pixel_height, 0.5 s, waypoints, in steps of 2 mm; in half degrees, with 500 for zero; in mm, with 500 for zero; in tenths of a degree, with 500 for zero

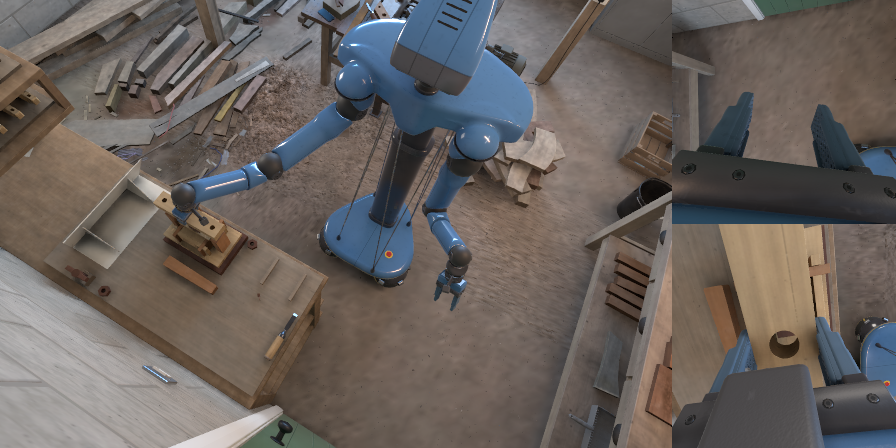R -485 1354 606, -23 97 13, 49 0 87, 60. L 494 1465 312, -4 84 -54, -72 35 60, 60. Base. Camera 2443, 5 92 39, 100 -5 0

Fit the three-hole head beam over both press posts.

R189215539500501500490 L444301489 B500500500
